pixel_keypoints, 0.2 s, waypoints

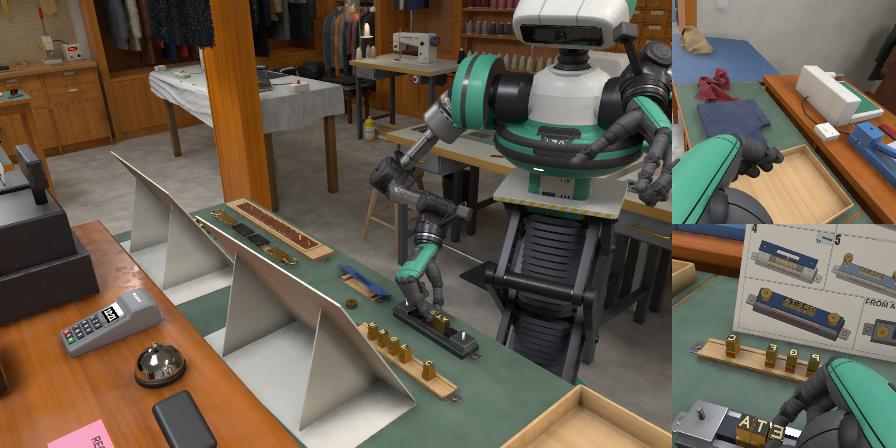R 189 175 1069, 32 95 -2, -84 27 -47, 3, tips 15 33 124, 16 57 126, 6 45 62, -10 43 56, -22 42 51. L 385 -72 764, -69 72 3, -38 -40 83, 96, tips 15 12 123, 21 -106 124, 4 -106 125, -13 -107 122, -28 -104 102. Camera 1499, -5 -91 -42

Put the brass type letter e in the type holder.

R575546501598630498591634500t501513496i502488496m500500500r500500500l500500500 L830331500
